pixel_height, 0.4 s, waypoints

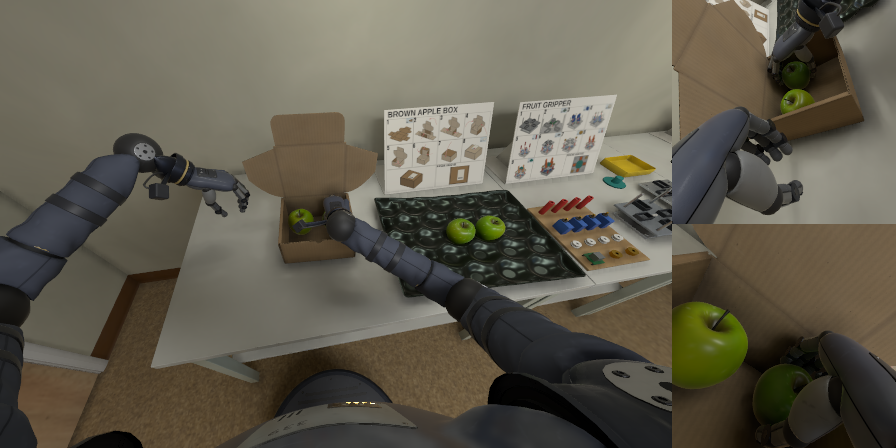R -18 557 490, -3 95 31, -10 -31 94, 74, tips 16 2 125, 21 90 125, 4 93 125, -13 92 122, -27 88 110. L -278 438 417, 0 100 0, -89 0 -45, 30, tips 15 -24 125, 21 -69 125, 4 -70 125, -13 -71 122, -28 -72 109. Camera 608, 0 77 64, 100 0 0

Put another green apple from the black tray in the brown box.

R330202125499501500502t500500500i500500500m500504499r500500500l500502500 L232209170500500500499t500500500i500500500m500500500l500500500
